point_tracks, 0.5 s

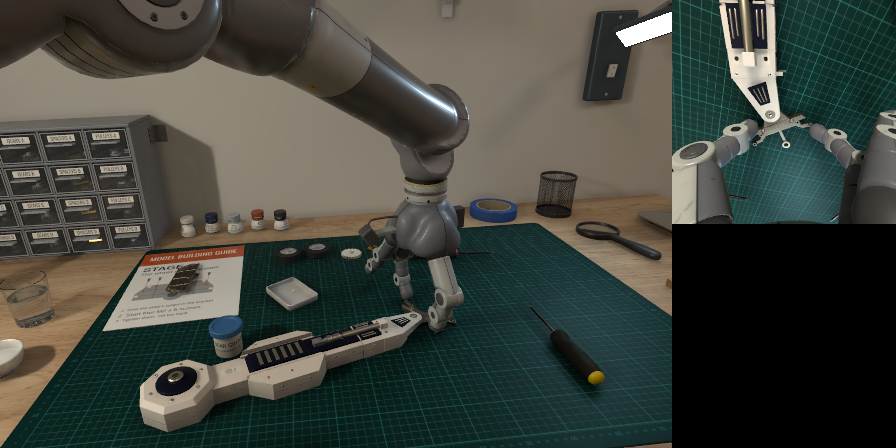R 133 124 677, 4 92 39, -35 -35 87, 69, tips 0 -47 174, 30 122 159, 0 45 176, -30 125 157. Camera 396, -4 -93 -37
0: (422.6, 232.4, 0.630)
1: (435.4, 317.4, 0.638)
2: (405.9, 288.2, 0.716)
3: (0.000, -0.047, 0.174)
4: (0.030, 0.122, 0.159)
5: (0.000, 0.045, 0.176)
6: (-0.030, 0.125, 0.157)

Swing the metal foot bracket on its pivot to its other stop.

0: (425.0, 204.6, 0.613)
1: (436.7, 292.4, 0.621)
2: (409.0, 265.1, 0.699)
3: (0.000, -0.047, 0.173)
4: (0.030, 0.125, 0.156)
6: (-0.030, 0.124, 0.157)
